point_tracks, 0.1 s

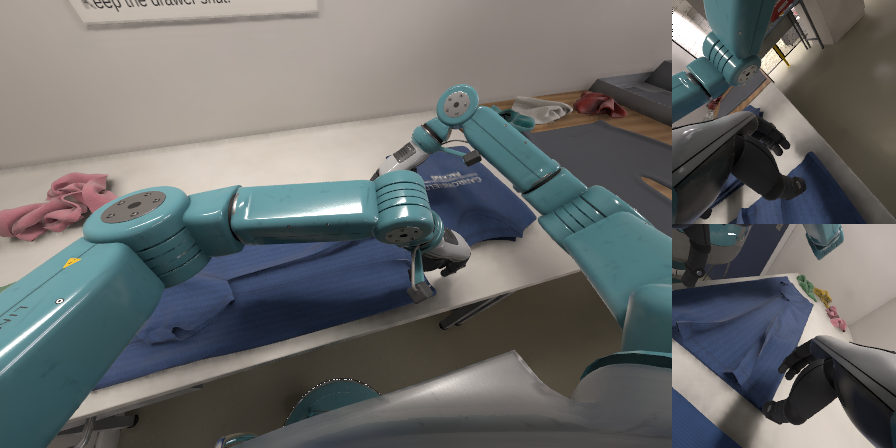R 128 -62 546, 0 61 79, -97 21 -16, 46, tips 15 16 124, 21 77 125, 4 78 125. L 178 92 425, 0 61 79, -97 21 -16, 47, tips 15 -16 124, 21 -77 126, 4 -78 125. Base. Head -15 52. Camera 1275, 0 -61 -79
0: (398.8, 155.6, 0.451)
1: (400.1, 195.0, 0.551)
2: (374.9, 200.0, 0.540)
3: (0.015, 0.016, 0.124)
4: (0.021, 0.077, 0.125)
5: (0.004, 0.078, 0.125)
10: (455.6, 235.5, 0.331)
11: (412.7, 275.8, 0.420)
12: (444.1, 267.4, 0.431)
13: (0.015, -0.016, 0.124)
14: (0.021, -0.077, 0.126)
15: (0.004, -0.078, 0.125)
base: (0.000, 0.000, 0.000)
head: (-0.262, 0.908)

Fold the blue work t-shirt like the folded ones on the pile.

0: (398.6, 158.1, 0.456)
1: (399.5, 197.0, 0.556)
2: (374.6, 201.8, 0.545)
4: (0.021, 0.078, 0.125)
5: (0.004, 0.077, 0.126)
10: (454.3, 238.1, 0.335)
11: (411.9, 277.4, 0.424)
12: (443.0, 269.1, 0.435)
